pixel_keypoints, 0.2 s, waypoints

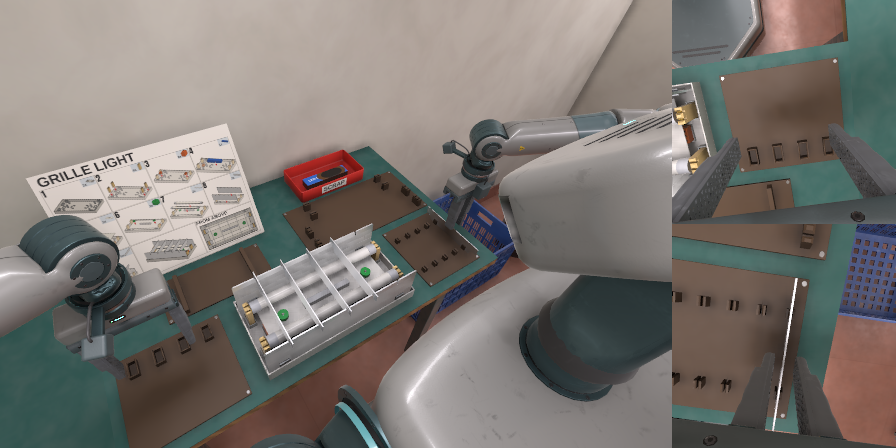R 322 -6 941, -4 68 73, 85 -37 38, 22. L -297 209 567, -3 68 73, -85 37 -38, 100. Base. Camera 734, 3 -68 -73

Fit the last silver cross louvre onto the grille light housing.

R627456518609508516620500516 L289635500280717500356662500 B500501500
